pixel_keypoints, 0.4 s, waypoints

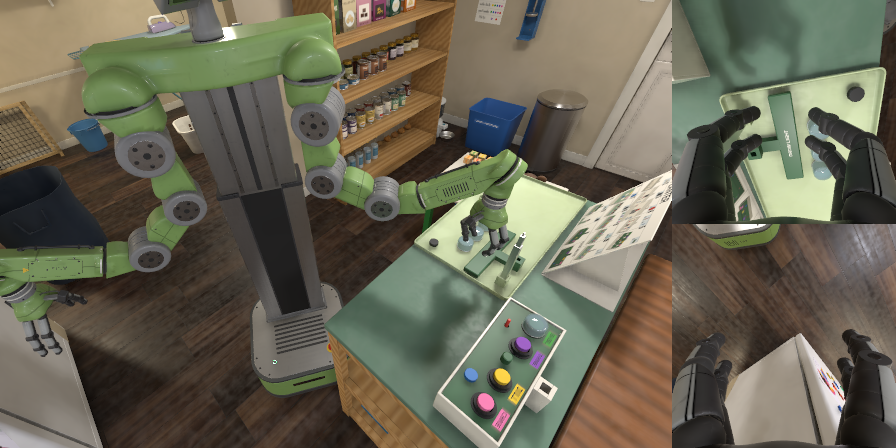R -744 276 877, 8 72 69, 13 68 -73, 126, tips 18 -74 147, 18 74 147, -18 74 147, -18 -74 147. L 422 53 940, 7 73 68, -52 -56 65, 53, tips 19 34 146, 18 -34 147, -18 -34 147, -18 34 146. Base. Camera 853, -8 -72 -69

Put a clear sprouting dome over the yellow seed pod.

R197612500m500500500r500500500 L651451640631486626654503632t500500500i500500500m500500500r500500500 B500500500
